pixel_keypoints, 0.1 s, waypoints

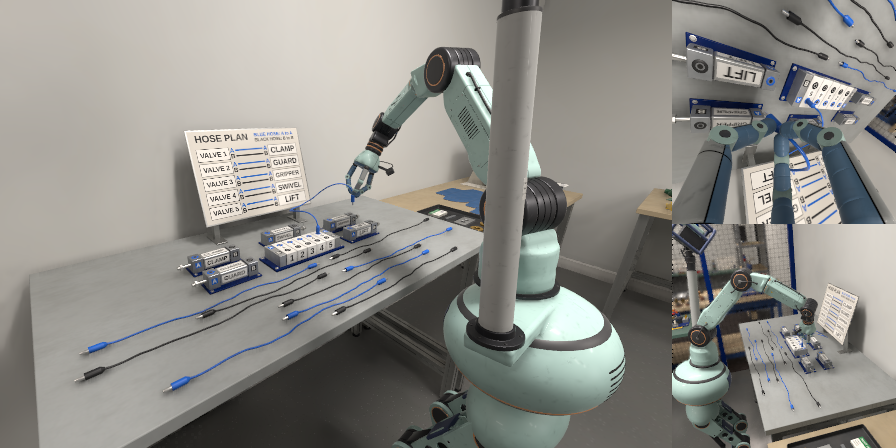R 60 -113 1142, -44 89 6, -73 -32 -60, 5, tips 0 -19 146, 7 -1 143, -6 0 142. Base. Camera 1321, 3 -93 -36

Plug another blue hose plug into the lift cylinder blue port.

R530431506516478489513475495t500500500i489499495m511498494 B500500500
